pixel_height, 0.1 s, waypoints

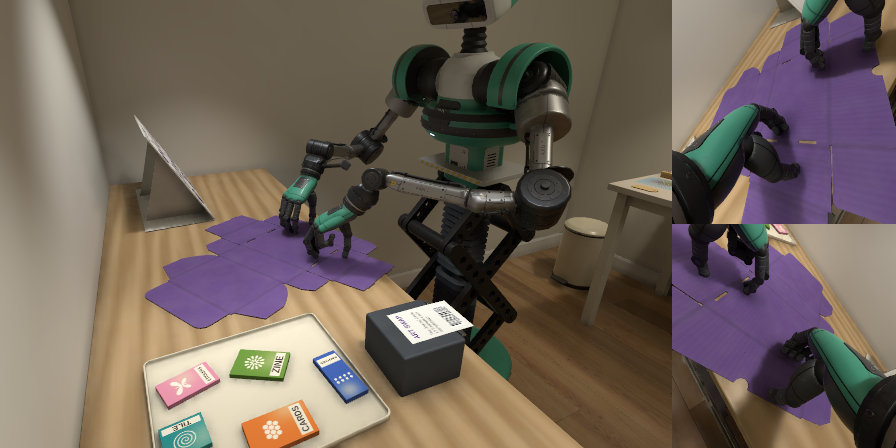R -90 458 1057, 0 100 -1, -56 0 -83, 59, tips 15 10 124, 21 84 125, 4 83 125, -12 85 122, -27 87 109. L -12 458 889, 0 100 0, 100 0 -8, 55, tips 15 -10 124, 24 -81 125, 6 -81 125, -9 -40 64, -21 -39 58. Base. Camera 475, 0 39 92, 100 -1 0

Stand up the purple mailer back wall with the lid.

R296218035500500499527t501487500i500511500m500515500r500511500l500509497 L329253012500500500505t501502500i500497500m500497500r499500502l500500502 B500500500
